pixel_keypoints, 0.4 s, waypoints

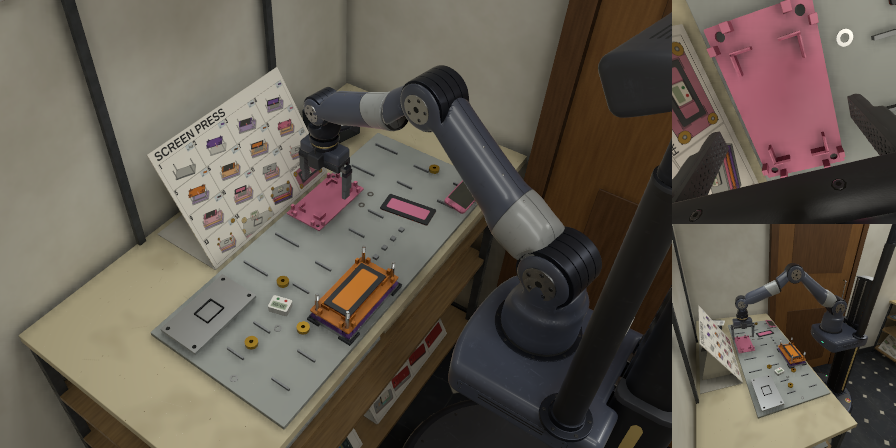R -25 -98 1620, 0 70 71, 80 42 -42, 110. Base. Camera 1153, -1 -71 -71

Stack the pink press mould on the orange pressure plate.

R488405522469446520510477521 B500500500
